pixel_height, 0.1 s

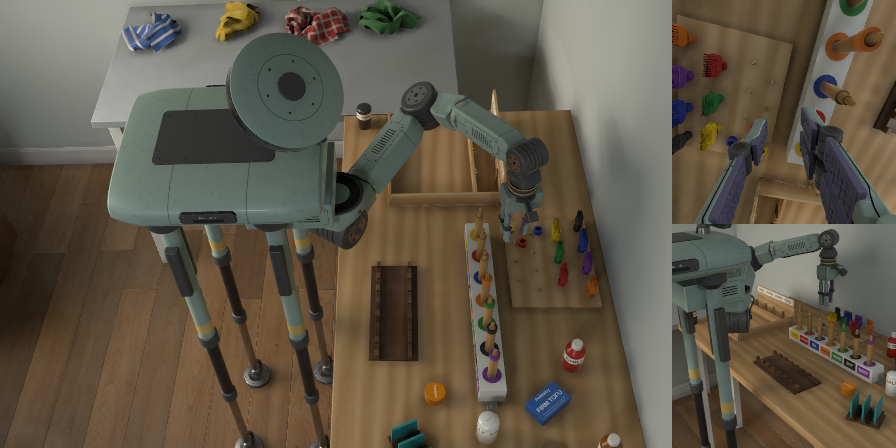R 323 1483 1181, -1 100 -1, -98 -1 -18, 33. Base. Camera 1680, -5 77 63, 100 7 0

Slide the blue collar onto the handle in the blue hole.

R523220178501491499500 B500500500
